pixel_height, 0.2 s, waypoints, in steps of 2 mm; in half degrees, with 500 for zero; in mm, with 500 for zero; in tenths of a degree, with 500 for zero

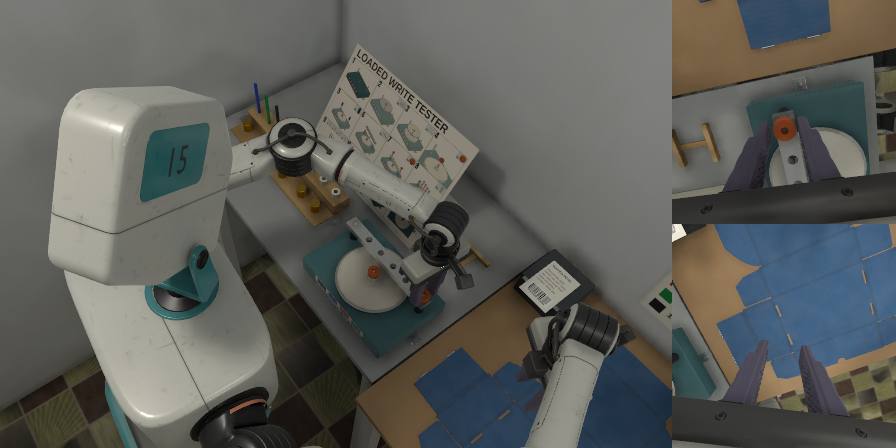R 347 956 305, 0 100 1, 11 1 -99, 40. L 204 1060 540, 0 100 0, -84 0 -55, 35. Base. Camera 1997, 2 83 56, 100 -2 0

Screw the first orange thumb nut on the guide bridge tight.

R528390520 L423293468500500500465
